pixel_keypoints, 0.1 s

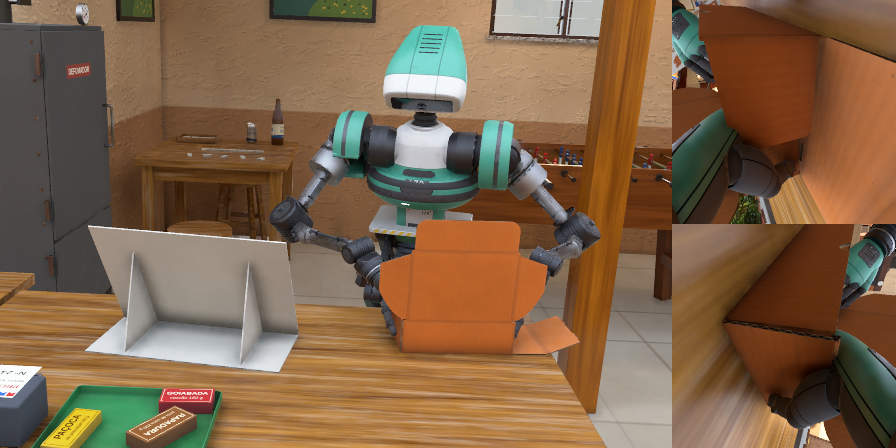R 148 241 1646, -4 84 -54, 100 7 4, 14, tips 15 30 124, 21 58 124, 4 61 125, -13 58 121, -27 60 109. L 383 260 1633, -5 82 -57, 99 -2 -12, 0, tips 15 -42 122, 19 -55 124, 4 -52 123, -13 -52 122, -28 -54 109. Base. Camera 1461, 4 -96 -26

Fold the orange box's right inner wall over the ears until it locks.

R562600504559669502568669502t503527490i499490496m500495498r500500500l500499500 L665606500673676501664676501t503474487i500522489m500506497r500500500l500499500 B500500500
